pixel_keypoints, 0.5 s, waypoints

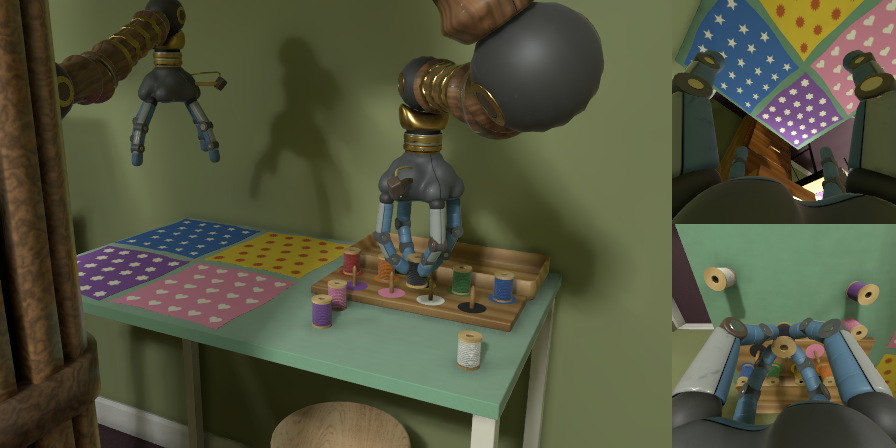R 133 61 1023, -1 97 26, -31 -25 92, 28, tips 0 -24 177, 24 0 178, 0 24 178, -24 -1 178. L -356 -160 1379, -1 96 27, 89 13 -43, 195, tips 0 110 179, 110 0 179, 0 -110 179, -110 0 179. Base. Camera 1232, 0 -96 -27

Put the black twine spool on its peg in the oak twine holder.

R641449555642556562632547547t500509495i483500491m500485492r517501491 L334307500377396500301384500 B500500500
